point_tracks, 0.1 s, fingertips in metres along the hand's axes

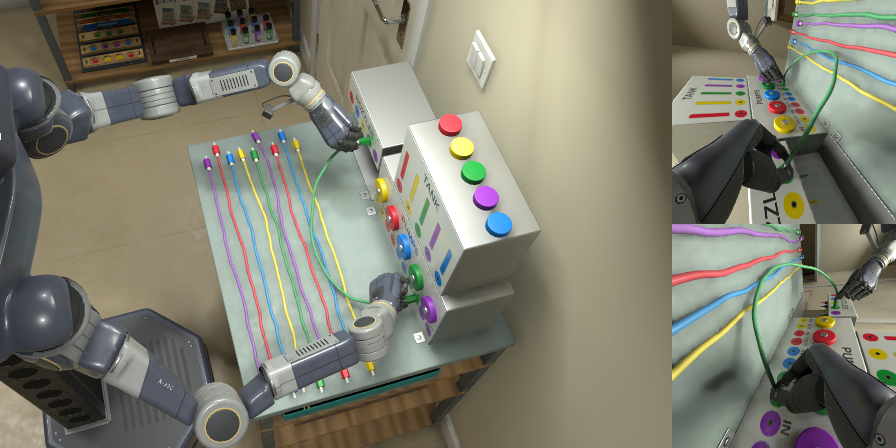R 145 163 1397, 62 19 76, -30 -84 45, 0, tips 19 35 126, 17 51 126, 7 44 68, -10 42 60, -21 40 54. L 41 -189 1475, 62 20 76, -29 -84 46, 0, tips 13 -37 124, 17 -56 126, 7 -45 64, -10 -42 57, -22 -41 51. Base. Camera 2194, 6 -50 -87
0: (369.3, 291.5, 1.306)
1: (402.7, 301.5, 1.392)
2: (399.6, 293.4, 1.401)
3 thumb: (0.019, 0.035, 0.126)
4 index: (0.017, 0.051, 0.126)
5 middle: (0.007, 0.044, 0.068)
6 ring: (-0.010, 0.042, 0.060)
7 little: (-0.021, 0.040, 0.054)
10: (319.4, 125.0, 1.385)
11: (351.2, 138.1, 1.480)
12: (353.9, 144.8, 1.471)
13 thumb: (0.013, -0.037, 0.124)
14 index: (0.017, -0.056, 0.126)
15 middle: (0.007, -0.045, 0.064)
16 ring: (-0.010, -0.042, 0.057)
17 little: (-0.022, -0.041, 0.051)
base: (0.000, 0.000, 0.000)

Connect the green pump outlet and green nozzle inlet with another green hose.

0: (368.6, 291.6, 1.308)
1: (402.8, 301.7, 1.393)
2: (399.7, 293.5, 1.402)
3 thumb: (0.015, 0.040, 0.123)
4 index: (0.016, 0.052, 0.125)
5 middle: (0.007, 0.044, 0.071)
6 ring: (-0.010, 0.041, 0.063)
7 little: (-0.021, 0.040, 0.057)
10: (319.5, 124.9, 1.384)
11: (350.7, 136.8, 1.482)
12: (354.3, 145.9, 1.469)
13 thumb: (0.015, -0.030, 0.124)
14 index: (0.015, -0.063, 0.126)
15 middle: (0.007, -0.044, 0.072)
16 ring: (-0.010, -0.041, 0.064)
17 little: (-0.021, -0.039, 0.057)
